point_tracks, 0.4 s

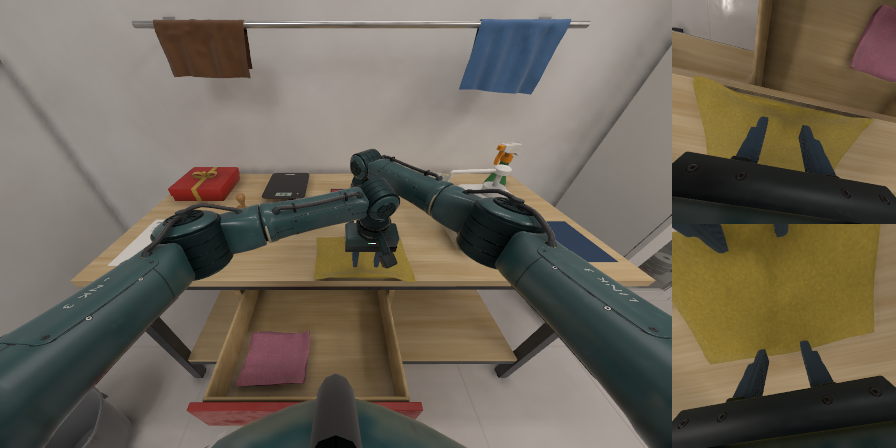R 72 19 660, 0 76 65, -100 1 -1, 42. L 75 94 560, -1 67 74, -100 -1 -1, 42. Base. Head 0 38. Camera 1217, 0 -79 -62
0: (362.4, 195.1, 0.582)
1: (369.9, 229.2, 0.660)
2: (348.8, 229.4, 0.660)
10: (371.0, 229.4, 0.471)
11: (352.4, 260.5, 0.560)
12: (377.1, 260.7, 0.561)
base: (0.000, 0.000, 0.000)
head: (-0.001, 0.663)

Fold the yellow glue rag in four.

0: (361.6, 202.4, 0.595)
1: (368.7, 235.0, 0.674)
2: (348.0, 235.1, 0.673)
10: (369.3, 237.4, 0.483)
11: (351.6, 266.7, 0.572)
12: (375.8, 266.8, 0.572)
